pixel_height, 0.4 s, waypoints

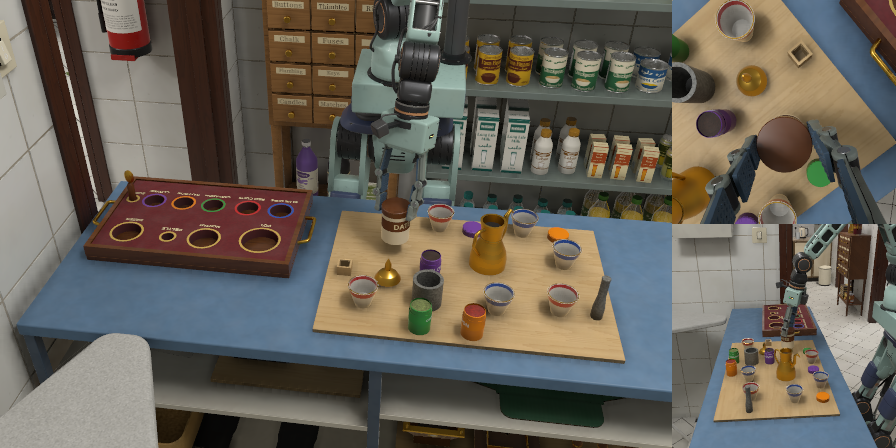R 117 781 1166, -11 98 -18, -84 0 54, 56. Base. Camera 904, 0 58 82, 100 0 0

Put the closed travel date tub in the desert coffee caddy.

R323191144501508500489
